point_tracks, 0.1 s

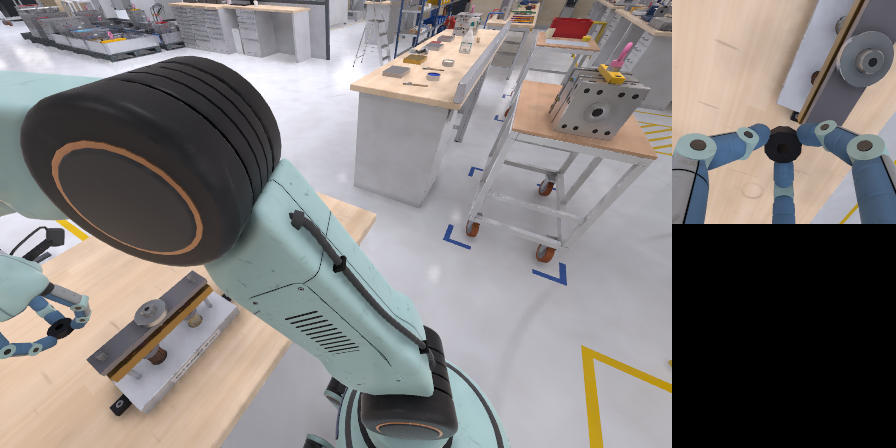R -436 162 406, 0 72 70, 79 43 -44, 26, tips 0 -21 146, 18 10 146, -17 10 145. Base. Head -66 45. Camera 1467, 0 -71 -70
0: (-13.5, 284.2, 0.322)
1: (53.7, 317.4, 0.416)
2: (62.8, 335.1, 0.396)
3: (0.000, -0.021, 0.146)
4: (0.018, 0.010, 0.146)
5: (-0.017, 0.010, 0.145)
base: (0.000, 0.000, 0.000)
head: (-1.156, 0.777)

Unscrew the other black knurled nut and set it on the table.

0: (-8.1, 284.0, 0.358)
1: (58.7, 314.7, 0.452)
2: (54.8, 330.4, 0.432)
3: (0.000, -0.012, 0.142)
4: (0.006, 0.002, 0.140)
5: (-0.007, 0.003, 0.141)
